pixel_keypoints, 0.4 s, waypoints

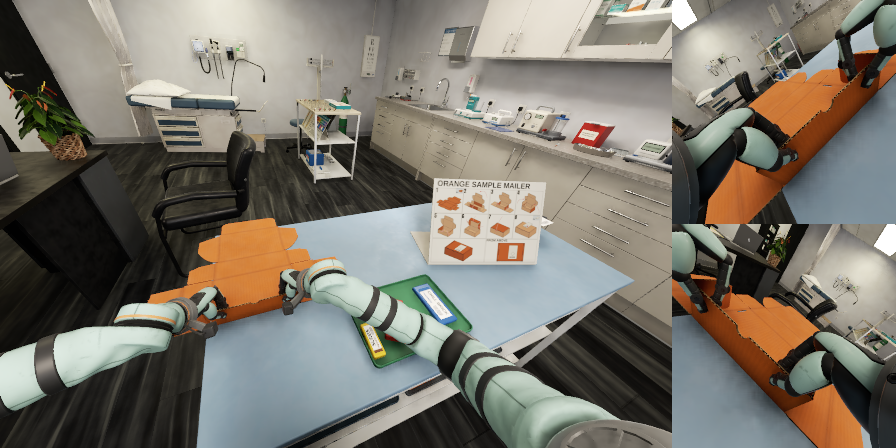R -135 188 585, -34 77 54, -52 -64 57, 0, tips 14 32 104, 18 42 105, 5 41 104. L -271 212 539, 15 68 71, 15 70 -70, 0, tips 14 -33 104, 18 -43 105, 4 -41 104. Base. Head -23 26. Camera 562, 7 -81 -58

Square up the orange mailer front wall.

R459560500449610500446601500t504534479i497473484m500491494 L357595496386637496388624497t504466479i497525485m501510494 B500499500 E501500
